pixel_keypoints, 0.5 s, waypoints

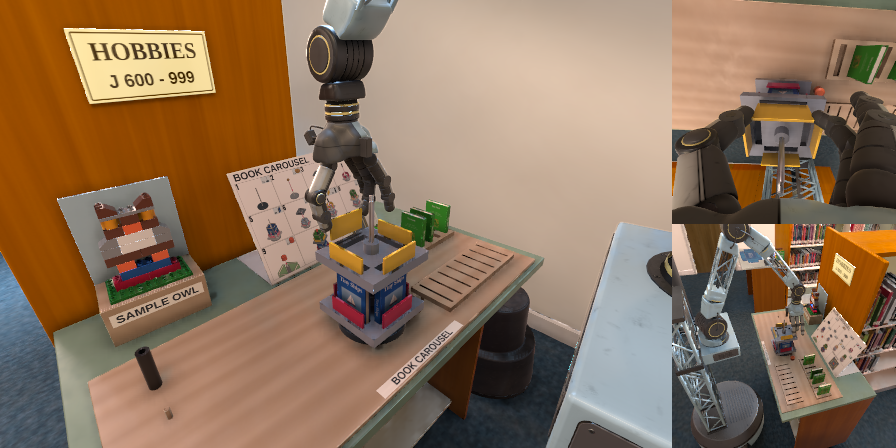R 20 -23 651, 5 90 43, 75 -32 58, 78, tips 0 -53 176, 30 95 176, 0 48 178, -30 94 176. Camera 499, -5 -90 -43

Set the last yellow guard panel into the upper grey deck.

R507401509493500516524481502t500516498i500500500m500476496r500500500
